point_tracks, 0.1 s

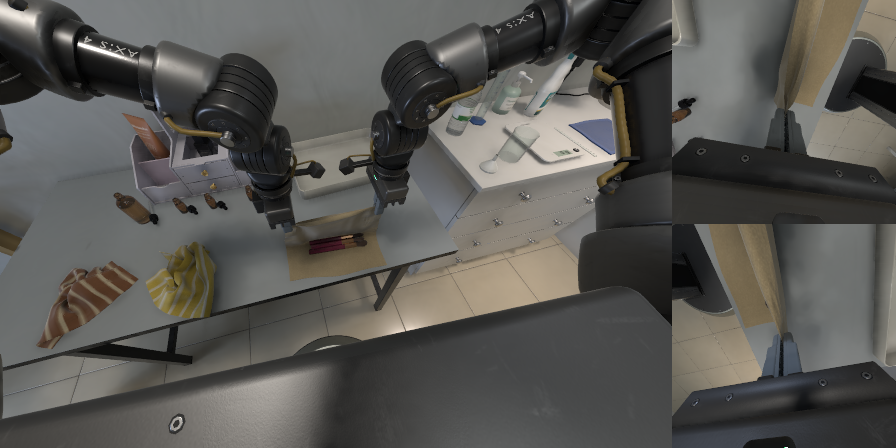R 104 -39 549, -1 57 82, -24 -80 55, 2. L -112 4 512, 0 57 82, 24 80 -55, 2. Base. Head -11 55. Camera 559, 0 -57 -82
0: (387.0, 169.8, 0.450)
1: (378.9, 210.6, 0.543)
2: (375.8, 203.7, 0.555)
10: (274.4, 188.2, 0.413)
11: (286.7, 228.6, 0.506)
12: (285.5, 220.7, 0.519)
base: (0.000, 0.000, 0.000)
head: (-0.189, 0.967)

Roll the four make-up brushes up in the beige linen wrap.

0: (387.2, 169.4, 0.448)
1: (379.0, 210.4, 0.541)
2: (376.0, 203.5, 0.553)
10: (274.6, 188.0, 0.411)
11: (286.9, 228.6, 0.504)
12: (285.8, 220.8, 0.516)
